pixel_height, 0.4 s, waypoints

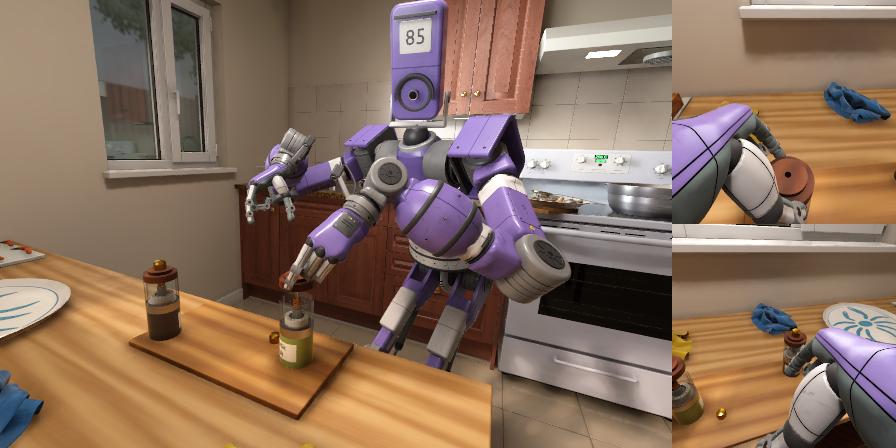R -142 144 718, 24 87 -43, -87 0 -49, 53, tips 15 0 124, 15 93 126, 7 43 74, -10 40 66. L -57 202 509, -52 84 16, 29 0 96, 34, tips 15 -13 124, 15 -78 125, 6 -45 63, -11 -43 56. Base. Camera 368, 1 21 98, 100 -3 0

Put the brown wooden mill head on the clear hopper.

R270216224500500500501t500499500i500500500m500500500r500500500 L297282156500500500485t501485498i501515498m500500500r500500500 B500500500
